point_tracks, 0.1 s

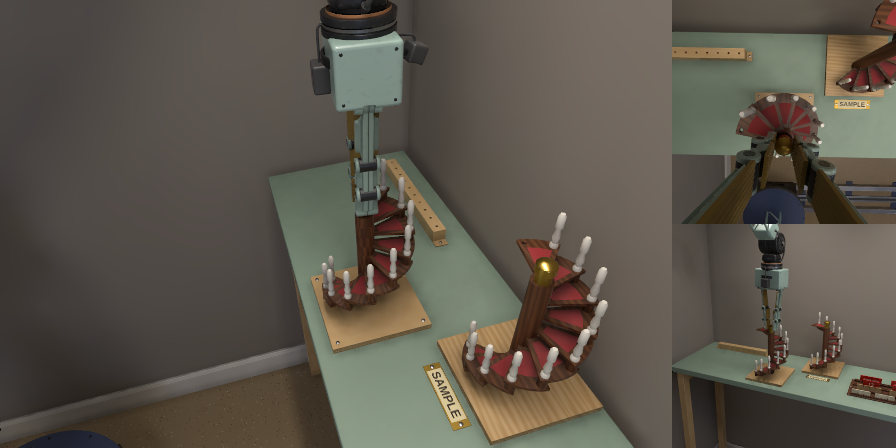R 42 -46 692, 6 77 63, 14 62 -77, 26. Base. Camera 652, -7 -77 -63
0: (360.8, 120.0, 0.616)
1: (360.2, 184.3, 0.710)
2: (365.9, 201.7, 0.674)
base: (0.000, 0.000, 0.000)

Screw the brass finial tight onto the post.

0: (360.5, 119.0, 0.617)
1: (364.8, 185.3, 0.705)
2: (360.7, 198.6, 0.679)
